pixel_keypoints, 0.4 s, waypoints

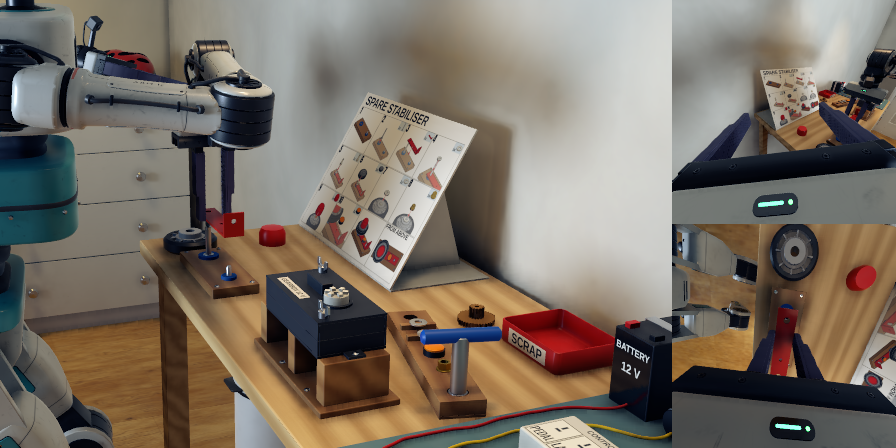R -208 -21 1658, -2 96 28, 92 -9 39, 33. L -338 -283 1980, 92 28 -27, -29 2 -96, 128. Base. Camera 560, 2 -96 -28

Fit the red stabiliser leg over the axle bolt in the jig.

R376390504372493508383492500 L284271500 B500500500
